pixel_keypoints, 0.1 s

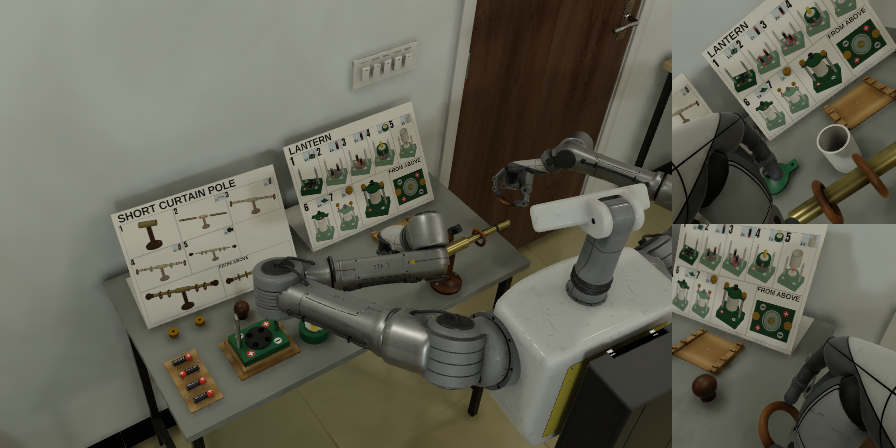R 466 -65 2007, -34 88 33, -66 -47 59, 27, tips 15 20 123, 17 78 124, 7 48 68, -11 46 61. L 147 94 1761, -1 73 69, 54 58 -61, 24, tips 15 -23 123, 17 -79 124, 7 -47 81, -11 -43 72. Base. Camera 1441, 1 -73 -68

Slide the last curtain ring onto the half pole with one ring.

R697405497681469493671461490t500510498i501490497m500500500r500500500 L564503500565565500555549500t500500500i500500500m500500500r500501499 B500500500
